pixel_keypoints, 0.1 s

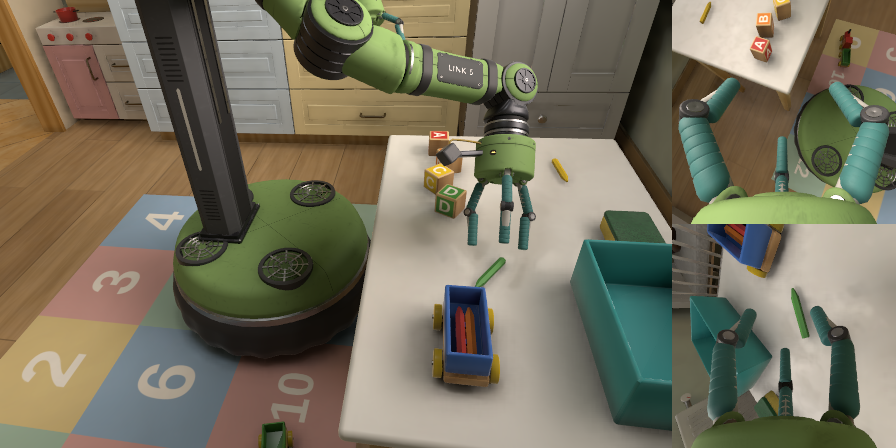R 236 23 671, -10 99 -12, -75 0 66, 69. L 97 -368 1030, 26 94 -20, -84 12 -53, 102. Camera 1016, -6 -79 -61

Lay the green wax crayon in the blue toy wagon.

R663414510676533529644533489 L528182500
